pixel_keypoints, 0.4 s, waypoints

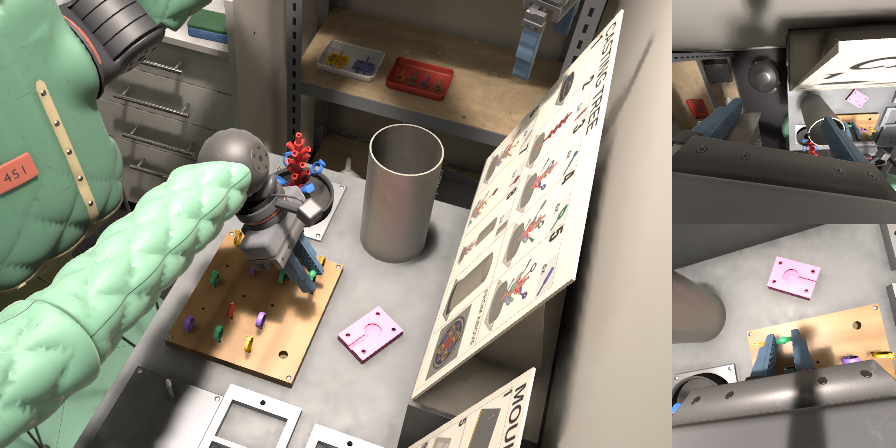R -36 72 1050, 43 70 56, -33 71 -62, 22. L 268 -230 974, -5 65 76, -58 60 -55, 110. Camera 899, 5 -65 -76

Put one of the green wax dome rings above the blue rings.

R444388482479478486476504484 L731123500
